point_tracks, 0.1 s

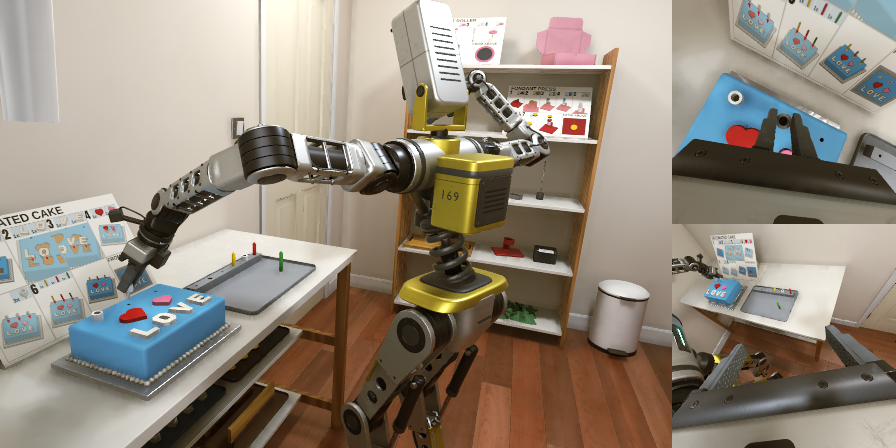R 283 -334 1459, -79 61 1, -15 -21 97, 110. L -448 128 971, -55 79 28, 13 -25 96, 20. Base. Camera 527, 4 -97 -26
0: (452.1, 96.9, 1.457)
1: (429.7, 119.5, 1.396)
2: (416.1, 119.8, 1.522)
10: (151.1, 238.8, 0.938)
11: (132.0, 278.9, 0.990)
12: (121.5, 285.8, 0.952)
base: (0.000, 0.000, 0.000)

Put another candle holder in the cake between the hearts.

10: (150.7, 240.6, 0.940)
11: (129.3, 282.2, 0.983)
12: (124.0, 285.7, 0.964)
